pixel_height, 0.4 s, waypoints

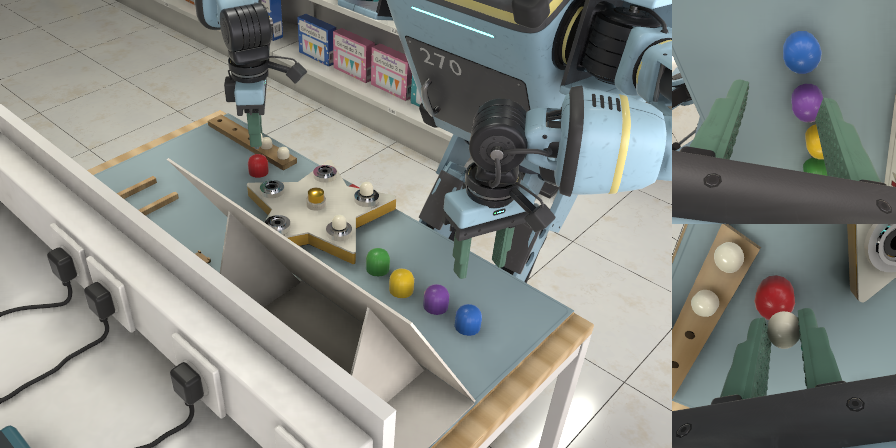R -153 713 1150, 1 100 0, 4 0 -100, 22. L 195 691 775, 0 100 0, -93 0 -38, 51. Base. Camera 809, -1 62 78, 100 1 0

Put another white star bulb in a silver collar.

R266170096499393500496 L479261118
